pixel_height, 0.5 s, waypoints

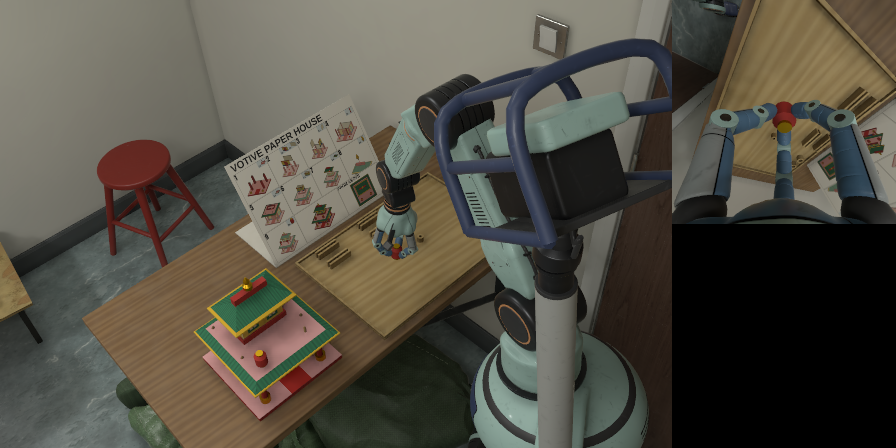R 25 1236 1177, -4 100 6, -69 -8 72, 21, tips 0 -18 145, 16 9 145, -17 10 145. Base. Camera 1376, -7 69 72, 100 10 0

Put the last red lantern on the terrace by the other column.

R337278195499493500485t500519490i476488485m525486484 B500500500
